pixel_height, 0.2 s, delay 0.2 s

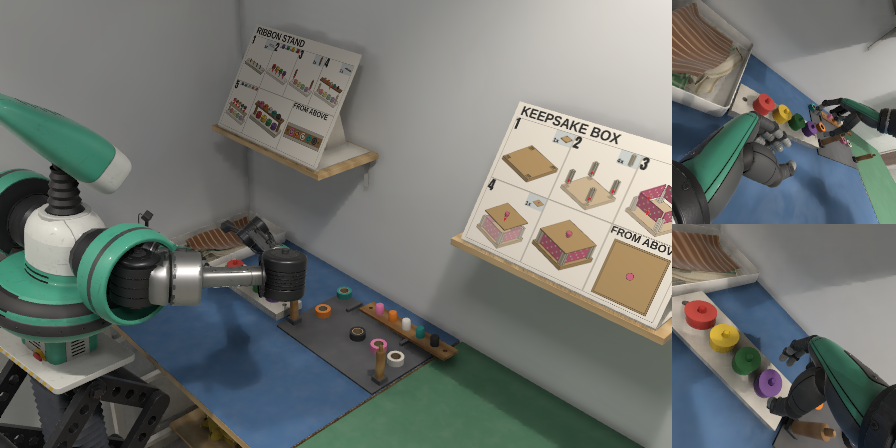R -159 1074 1702, -3 100 1, 54 0 84, 59, tips 15 10 124, 24 83 126, 6 84 126, -10 40 66, -22 39 60. L -364 1075 1731, 71 24 -66, -61 -26 -75, 22, tips 15 -28 124, 21 -66 126, 4 -66 125, -13 -66 122, -27 -68 109. Base. Camera 1165, 0 47 88, 100 -1 0

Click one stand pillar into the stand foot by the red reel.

R277269125500507500487t500507500i500493500m500493499r500500500l500500500 L199270090500500500501i500500499m500499500l500500500 B500500500
